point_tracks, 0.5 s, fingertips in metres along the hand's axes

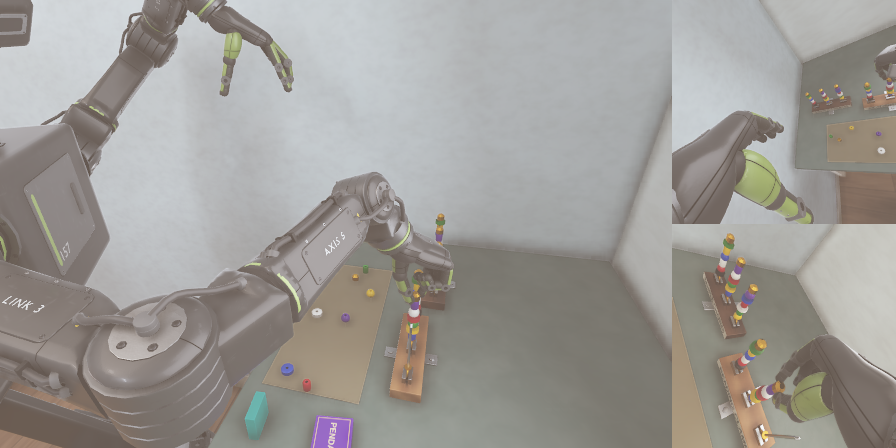R 131 114 633, 3 89 46, 92 -21 34, 3, tips 12 35 124, 19 61 126, 6 44 77, -10 41 68, -21 40 61. L -149 -256 722, 3 88 47, -97 14 -20, 96, tips 15 12 123, 21 -106 124, 4 -106 125, -13 -107 122, -28 -104 102. Base. Camera 544, -4 -88 -47
0: (419.4, 228.4, 0.577)
1: (408.6, 294.5, 0.629)
2: (420.3, 290.7, 0.637)
3 thumb: (0.012, 0.035, 0.124)
4 index: (0.019, 0.061, 0.126)
5 middle: (0.006, 0.044, 0.077)
6 ring: (-0.010, 0.041, 0.068)
7 little: (-0.021, 0.040, 0.061)
10: (246.4, 13.5, 0.666)
11: (223.6, 88.6, 0.711)
12: (286.2, 84.2, 0.734)
13 thumb: (0.015, 0.012, 0.123)
14 index: (0.021, -0.106, 0.124)
15 middle: (0.004, -0.106, 0.125)
16 ring: (-0.013, -0.107, 0.122)
17 little: (-0.028, -0.104, 0.102)
base: (0.000, 0.000, 0.000)

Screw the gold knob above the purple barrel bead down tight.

0: (419.3, 228.1, 0.577)
1: (406.4, 294.9, 0.628)
2: (422.2, 289.8, 0.638)
3 thumb: (0.016, 0.029, 0.124)
4 index: (0.015, 0.065, 0.126)
6 ring: (-0.010, 0.041, 0.067)
10: (246.3, 13.5, 0.666)
11: (223.5, 88.5, 0.711)
12: (286.1, 84.1, 0.734)
